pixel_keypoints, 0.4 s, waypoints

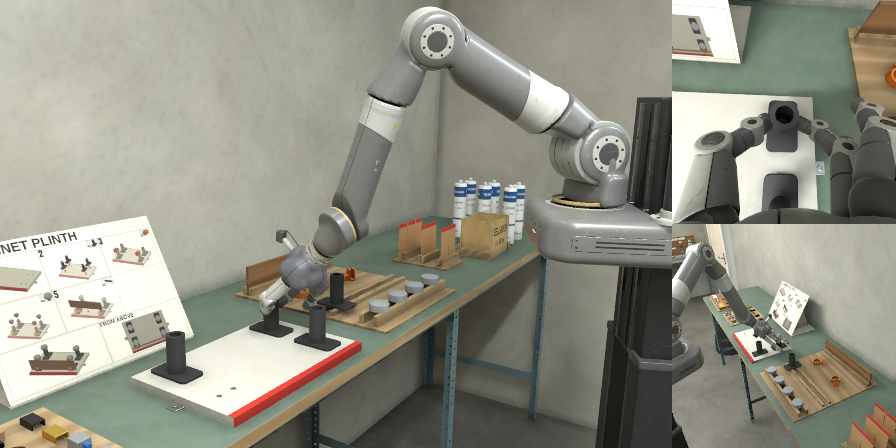R -137 181 1401, -55 65 53, 57 -17 80, 26, tips 0 -26 174, 30 95 176, 0 23 176, -30 95 176. Base. Camera 535, 1 -98 -20

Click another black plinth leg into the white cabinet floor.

R465570501430622499445613503t500497500i500500500m500503501r500500500 B501500500
